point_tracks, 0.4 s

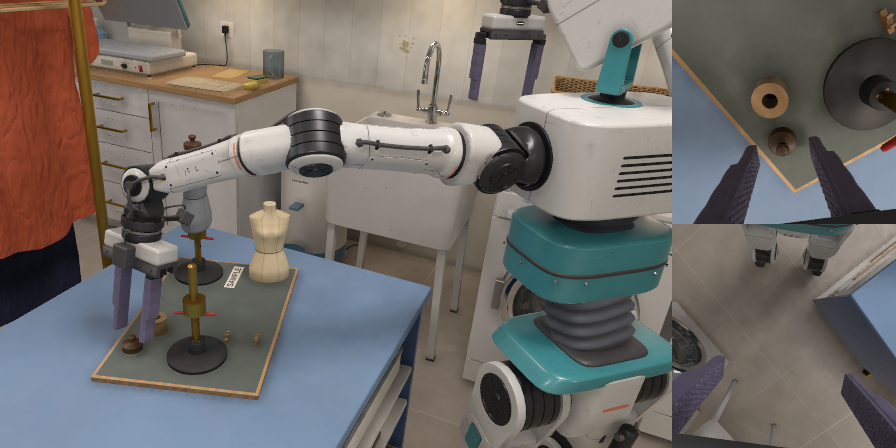R 367 -291 1290, -6 90 42, -94 9 -32, 128. L -353 181 1007, -17 96 24, 85 26 -46, 55. Base. Camera 662, 6 -90 -42
0: (509.8, 36.5, 1.239)
1: (527.7, 91.9, 1.313)
2: (470.9, 93.2, 1.266)
10: (138.3, 262.1, 0.978)
11: (147.6, 334.4, 0.990)
12: (117.8, 319.5, 1.024)
base: (0.000, 0.000, 0.000)

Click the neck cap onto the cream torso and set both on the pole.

0: (509.7, 36.5, 1.239)
1: (527.6, 91.9, 1.313)
2: (470.9, 93.2, 1.266)
10: (136.5, 275.9, 0.985)
11: (145.6, 347.7, 0.996)
12: (116.0, 332.3, 1.031)
